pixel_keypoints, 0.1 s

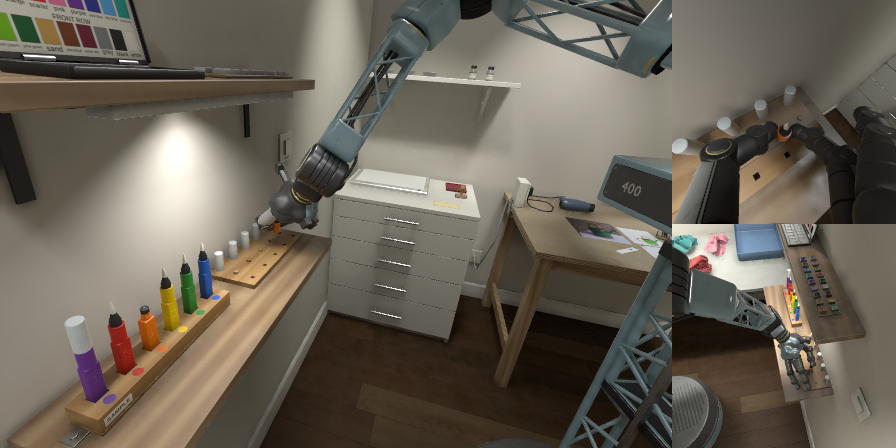R -155 -1 898, -46 37 80, 78 -25 57, 14, tips 0 -19 175, 30 99 175, 0 18 177, -30 95 176. Base. Camera 443, 7 -91 -41

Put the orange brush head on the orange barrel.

R452473414434505431441501422t500508497i500500500m500487495r500500500 B500500500
